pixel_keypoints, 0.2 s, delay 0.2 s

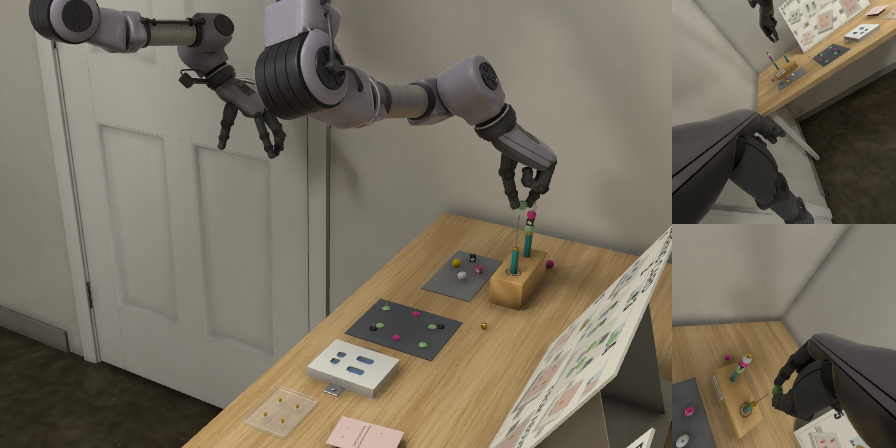R 302 -38 1300, -1 90 43, 100 0 2, 2, tips 14 34 125, 21 58 126, 5 45 64, -12 42 57, -27 39 52. L -181 -157 1657, -1 91 42, -94 -15 31, 96, tips 15 12 123, 26 -105 124, 5 -106 125, -16 -106 122, -40 -102 103. Base. Camera 699, 1 -91 -42

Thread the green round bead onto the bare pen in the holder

R692358501679464501690464501t503509498i499490497m500500500r500500500l500501500 L409300500 B500500500
